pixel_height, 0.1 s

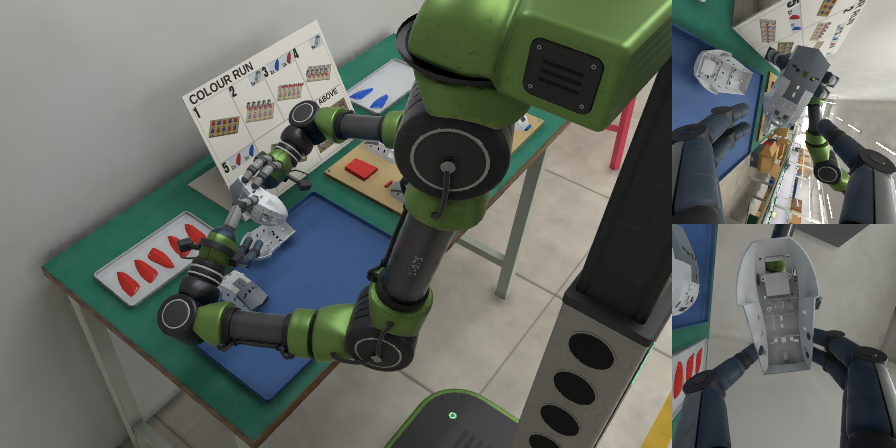R -174 890 982, -41 -20 -89, 39 -92 3, 47, tips 0 -31 144, 12 33 146, -12 32 146. L -157 892 898, 39 26 88, 7 -97 25, 74, tips 0 46 146, 12 -45 147, -12 -45 146. Base. Camera 1050, 0 70 71, 100 0 0

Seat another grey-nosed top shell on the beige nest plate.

R245193160499501500485t500520495i500479495m500482495 L251223159500500500499t500500500i500500500m500500500 B500500500
